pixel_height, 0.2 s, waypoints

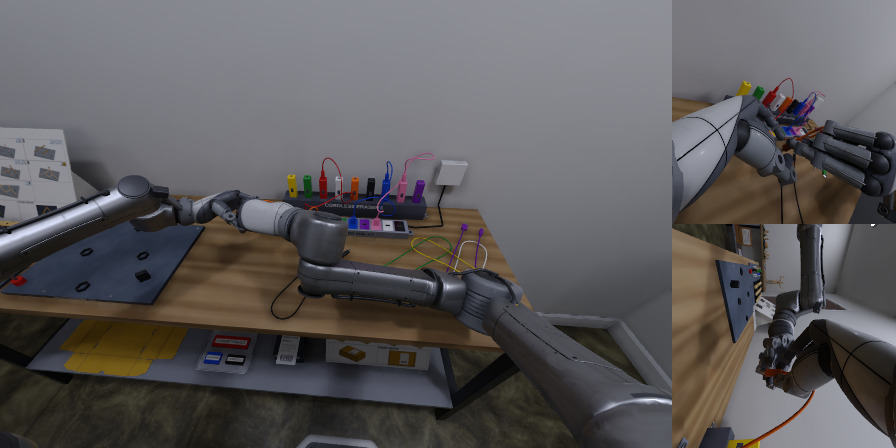R -181 373 444, -27 47 84, -94 -32 -12, 0, tips 17 39 134, 21 60 136, 7 49 68, -11 47 60. L -189 397 451, 89 34 -31, -33 0 -94, 14, tips 16 -30 122, 18 -72 123, 7 -47 79, -11 -44 70. Base. Head 4 42. Camera 558, 0 67 74, 100 0 0

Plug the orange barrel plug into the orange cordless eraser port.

R258213185t502521492i500478490m500500501r500499500 L250214169500500500501t500500500i500500500m500500501r500500501 B500500500 E500500
